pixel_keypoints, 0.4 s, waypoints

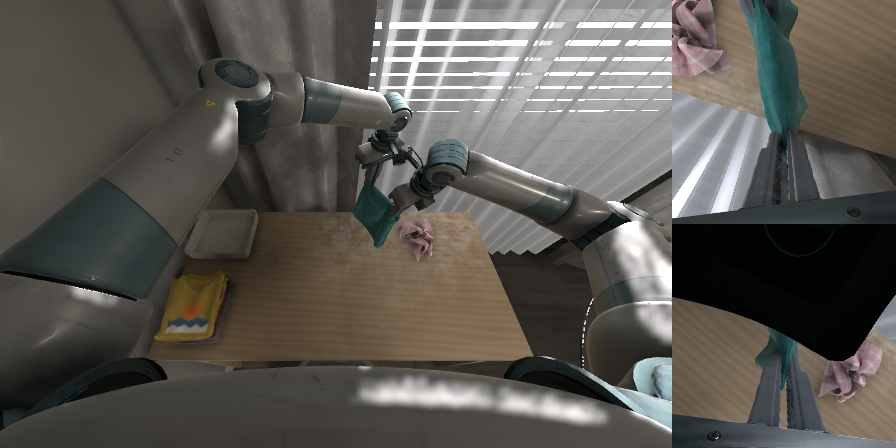R 179 -35 679, -14 32 94, 89 -38 26, 7. L 113 -139 752, -7 46 89, -89 38 -27, 8. Base. Head 0 54. Camera 1591, 0 -58 -82

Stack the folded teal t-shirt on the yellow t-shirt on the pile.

R576455500555483502560480498 L541399500530438502535436498 B500500509
